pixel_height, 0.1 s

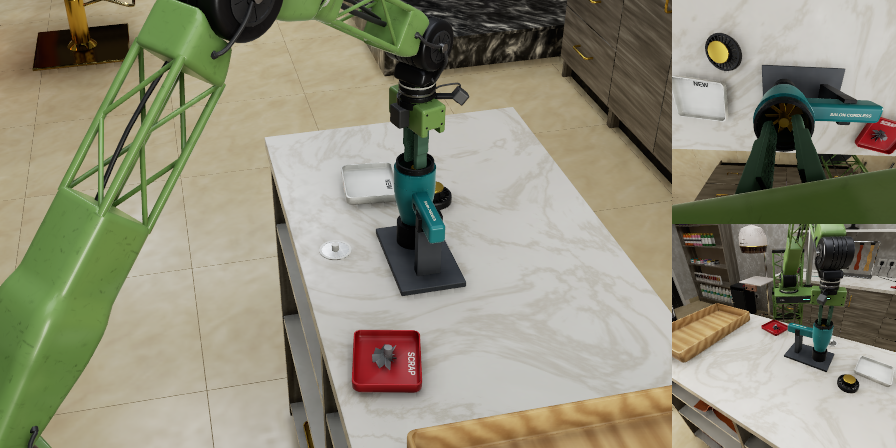R 119 878 1440, 0 100 0, 48 0 -88, 21. Base. Camera 1057, -2 57 82, 100 3 0

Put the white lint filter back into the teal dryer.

R407149211502499496500 B500500500
